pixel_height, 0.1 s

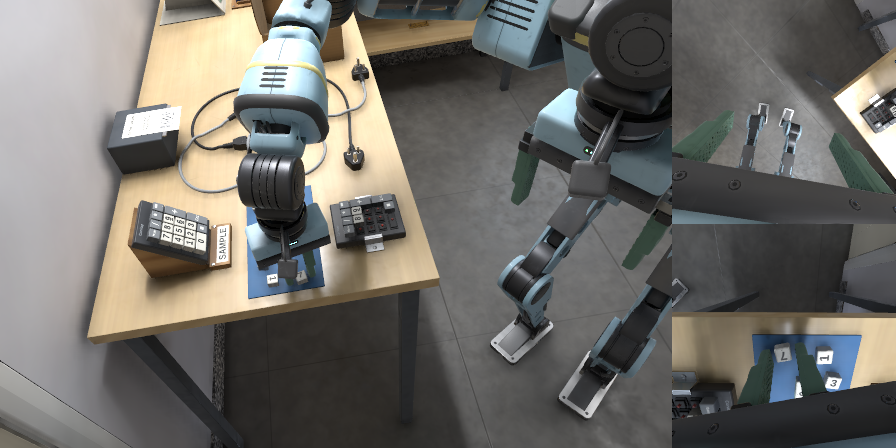R -124 638 434, 0 100 0, -93 0 -36, 26. L 198 392 309, 0 100 0, -68 0 73, 110. Base. Camera 663, -8 77 64, 99 10 0

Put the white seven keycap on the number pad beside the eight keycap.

R298271025500500500474 L574220271 B500500500
